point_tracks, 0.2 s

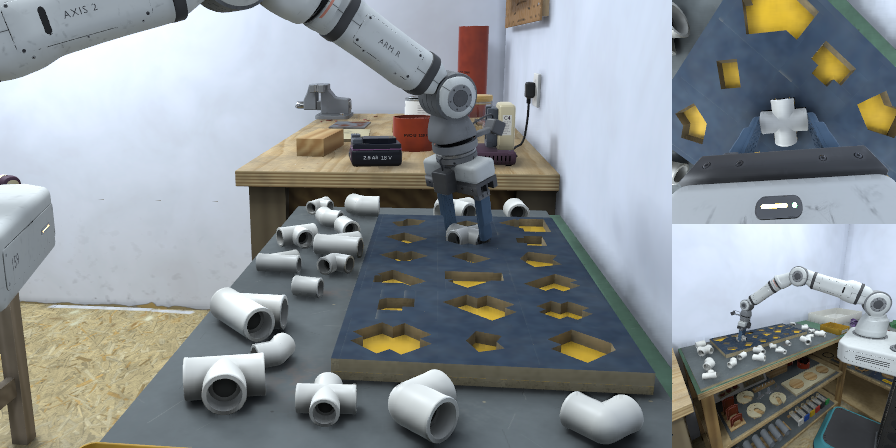R 214 6 1182, 21 90 38, 61 19 -77, 65. Base. Camera 349, -1 -97 -24
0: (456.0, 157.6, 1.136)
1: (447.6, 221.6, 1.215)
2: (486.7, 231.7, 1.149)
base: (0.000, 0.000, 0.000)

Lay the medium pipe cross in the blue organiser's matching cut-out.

0: (456.1, 157.8, 1.136)
1: (445.4, 221.2, 1.219)
2: (489.2, 232.5, 1.145)
